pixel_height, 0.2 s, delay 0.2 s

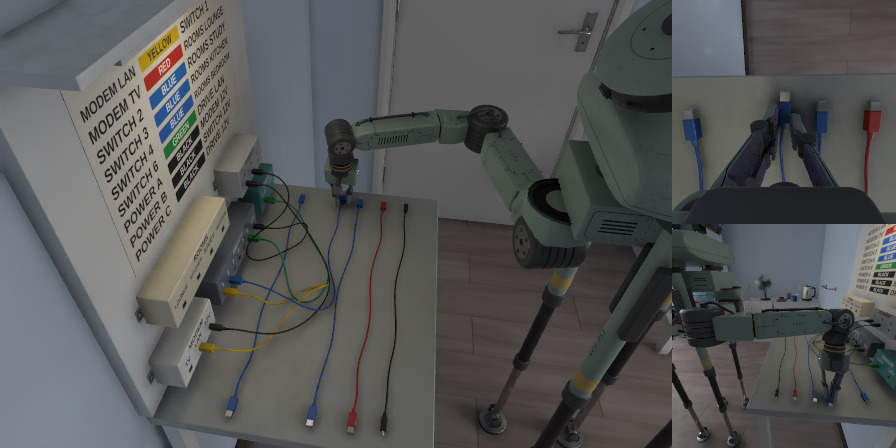R 22 871 1089, 5 97 26, 98 0 -19, 14. Base. Camera 894, 0 67 75, 100 0 0

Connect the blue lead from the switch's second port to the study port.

R342185068500494500486
